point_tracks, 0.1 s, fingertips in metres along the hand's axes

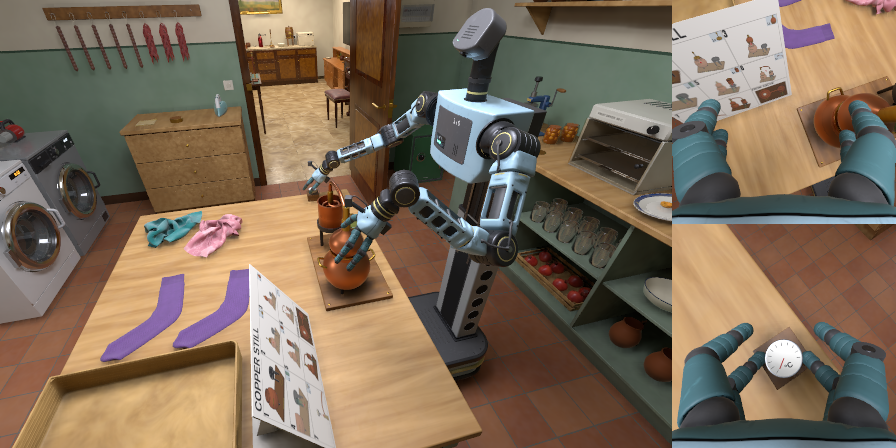R -136 -198 1703, -54 54 65, 38 -53 76, 62, tips 18 -40 131, 19 39 131, -19 28 131, -19 -28 131. L 28 56 842, -58 62 53, 12 -57 81, 112, tips 19 74 127, 19 -73 127, -19 -73 127, -19 73 127. Base. Camera 867, -2 -82 -57
0: (321.1, 171.8, 1.626)
1: (306.2, 189.5, 1.672)
2: (312.9, 182.7, 1.734)
3 thumb: (0.018, -0.040, 0.131)
4 index: (0.019, 0.039, 0.131)
5 middle: (-0.019, 0.028, 0.131)
6 ring: (-0.019, -0.028, 0.131)
10: (374.8, 215.4, 0.779)
11: (347.9, 229.5, 0.896)
12: (343.2, 260.7, 0.789)
13 thumb: (0.019, 0.074, 0.127)
14 index: (0.019, -0.073, 0.127)
15 middle: (-0.019, -0.073, 0.127)
16 ring: (-0.019, 0.073, 0.127)
base: (0.000, 0.000, 0.000)

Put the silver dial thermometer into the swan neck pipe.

3 thumb: (0.018, -0.039, 0.130)
5 middle: (-0.019, 0.015, 0.128)
6 ring: (-0.019, -0.015, 0.128)
10: (374.8, 215.5, 0.779)
11: (347.9, 229.6, 0.896)
12: (343.2, 260.7, 0.789)
